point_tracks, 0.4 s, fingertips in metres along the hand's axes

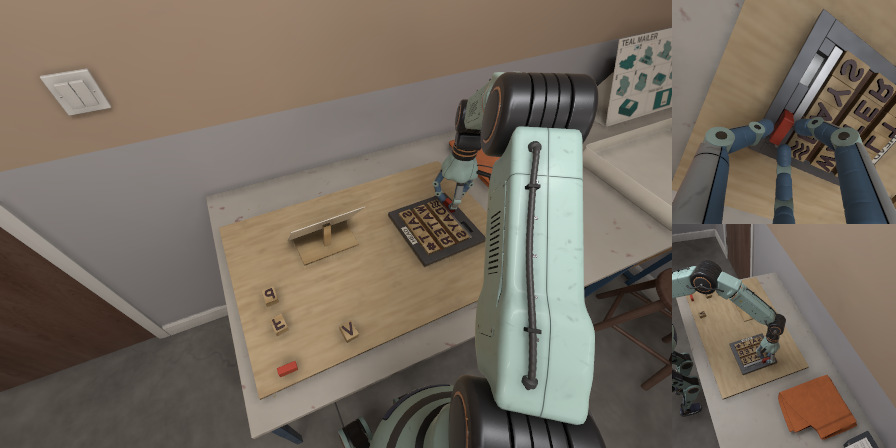R 331 -70 881, 5 71 71, -92 31 -25, 28, tips 0 -22 147, 19 11 147, -19 11 147. Base. Camera 711, 0 -62 -79
0: (459.9, 163.7, 0.796)
1: (456.7, 196.4, 0.887)
2: (442.9, 201.3, 0.875)
3 thumb: (0.000, -0.022, 0.147)
4 index: (0.019, 0.011, 0.147)
5 middle: (-0.019, 0.011, 0.147)
base: (0.000, 0.000, 0.000)

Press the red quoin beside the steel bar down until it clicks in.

0: (458.6, 166.0, 0.802)
1: (454.1, 198.7, 0.891)
2: (443.3, 202.6, 0.882)
3 thumb: (0.000, -0.017, 0.147)
4 index: (0.015, 0.009, 0.147)
5 middle: (-0.015, 0.009, 0.147)
